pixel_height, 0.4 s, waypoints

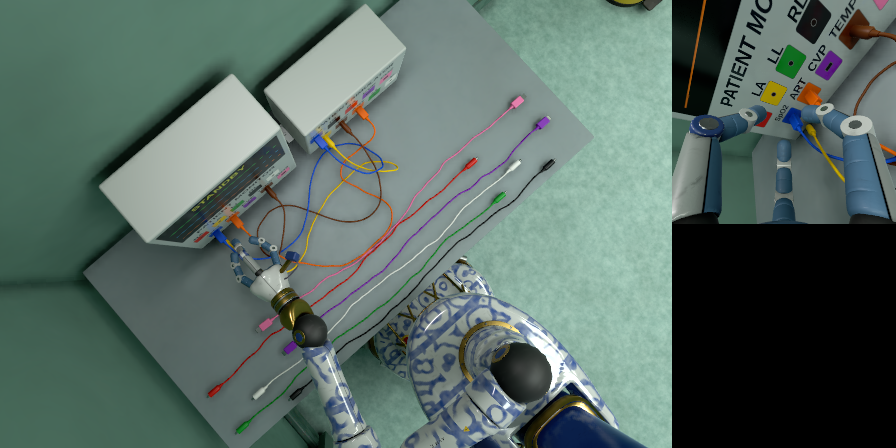R -216 1156 32, -63 31 71, 20 95 -24, 44, tips 0 -30 147, 26 15 147, -26 15 146. Base. Camera 1274, 0 100 8, 100 0 0

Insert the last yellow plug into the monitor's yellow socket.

R264270087500500500501t500499500i500500500m500500500
